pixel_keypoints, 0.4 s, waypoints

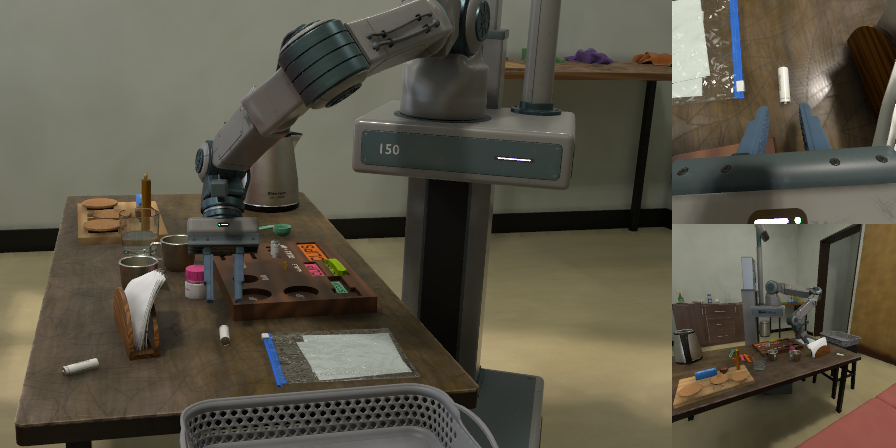R -174 109 1352, 6 94 -34, -99 1 -17, 32. Base. Camera 512, 4 -97 -26

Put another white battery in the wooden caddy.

R388540486405650485371651486 B500500500
